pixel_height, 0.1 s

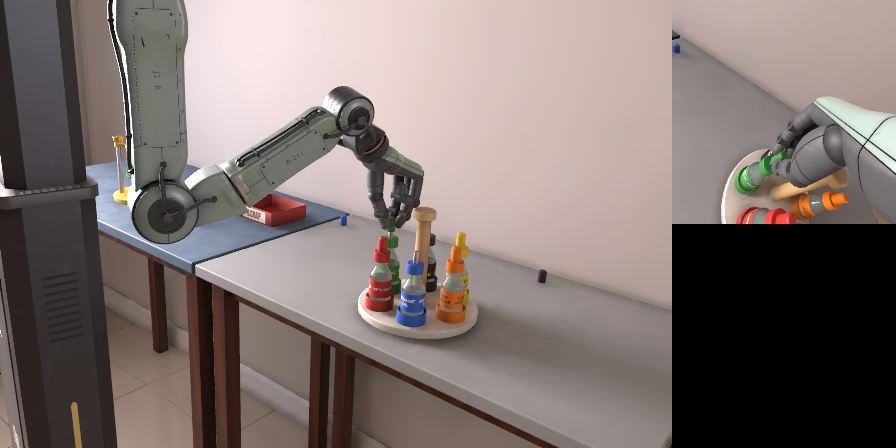R 120 389 1185, 5 100 4, 76 -7 64, 4, tips 20 44 148, 31 68 150, 9 68 150, -13 52 68. Base. Camera 561, 1 32 95, 100 -4 0

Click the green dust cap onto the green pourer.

R389227153500500500496t502523490i498488495m499487494r500500500 B500500500
